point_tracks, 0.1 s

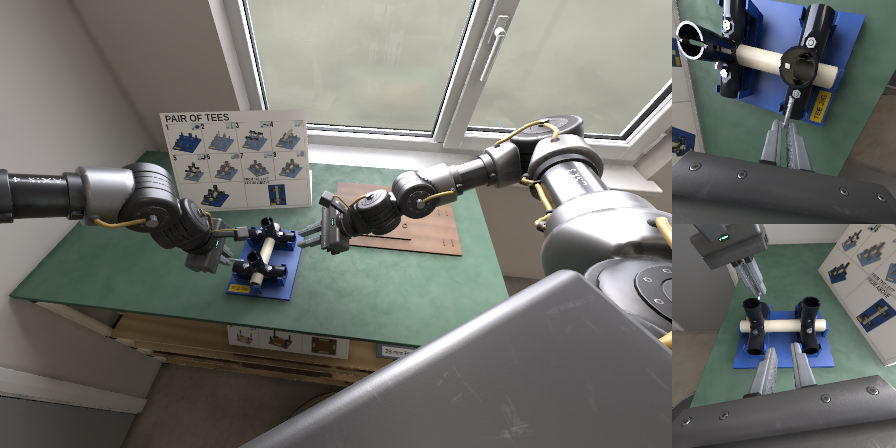R -80 37 658, -82 29 50, -1 -87 50, 20. L -271 85 658, 4 42 91, -11 91 -41, 8. Base. Camera 655, 0 -63 -77
0: (342.9, 223.7, 0.599)
1: (302.2, 245.1, 0.648)
2: (303.0, 230.6, 0.668)
10: (201.8, 240.1, 0.549)
11: (224.0, 262.9, 0.652)
12: (227.2, 251.9, 0.664)
base: (0.000, 0.000, 0.000)

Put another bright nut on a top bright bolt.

0: (355.0, 210.1, 0.612)
1: (325.2, 239.2, 0.680)
2: (323.5, 225.6, 0.699)
10: (203.4, 242.4, 0.555)
11: (225.6, 263.0, 0.660)
12: (227.8, 255.2, 0.668)
